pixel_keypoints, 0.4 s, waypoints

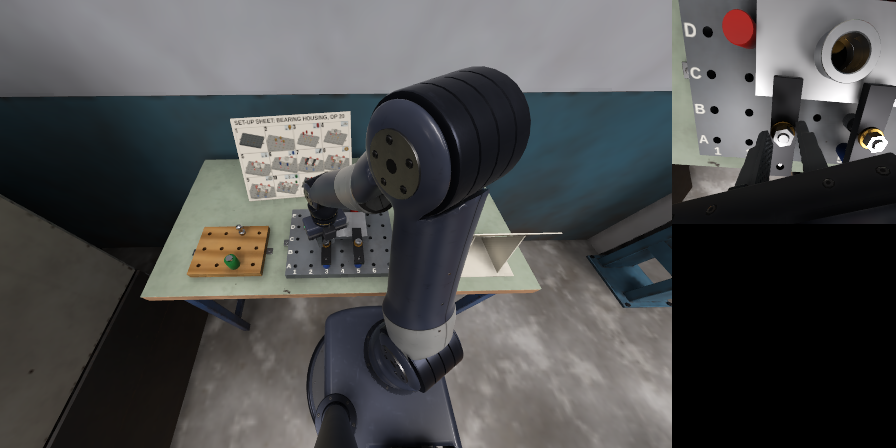R -30 52 688, 0 57 82, 92 -32 22, 29. Base. Head -1 55. Camera 694, 0 -57 -82

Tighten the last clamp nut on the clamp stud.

R488489499487534488491514511 B500500500
